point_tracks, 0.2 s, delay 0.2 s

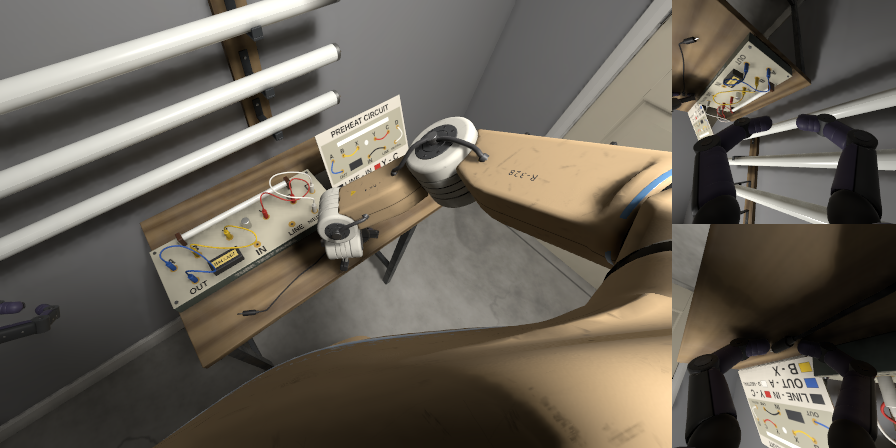R 47 8 786, 14 -10 99, -97 -20 11, 29, tips 0 -23 130, 0 22 130. L -441 120 428, 5 -16 99, -100 -6 4, 25, tips 0 21 130, 0 -20 131. Base. Head -21 59. Camera 1441, 0 -51 -86
0: (348.5, 232.1, 0.668)
1: (361.4, 227.9, 0.783)
2: (343.8, 224.3, 0.789)
3: (0.000, -0.023, 0.130)
4: (0.000, 0.022, 0.130)
10: (-84.6, 353.7, 0.310)
11: (20.8, 303.6, 0.429)
12: (49.9, 305.9, 0.427)
13: (0.000, 0.021, 0.130)
14: (0.000, -0.020, 0.131)
base: (0.000, 0.000, 0.000)
head: (-0.362, 1.032)

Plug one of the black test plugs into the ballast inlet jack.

0: (348.7, 232.5, 0.670)
1: (359.6, 228.1, 0.786)
2: (345.6, 225.2, 0.790)
3: (0.000, -0.017, 0.130)
4: (0.000, 0.018, 0.131)
10: (-84.2, 353.4, 0.310)
11: (21.0, 303.4, 0.429)
12: (50.2, 305.7, 0.428)
14: (0.000, -0.020, 0.130)
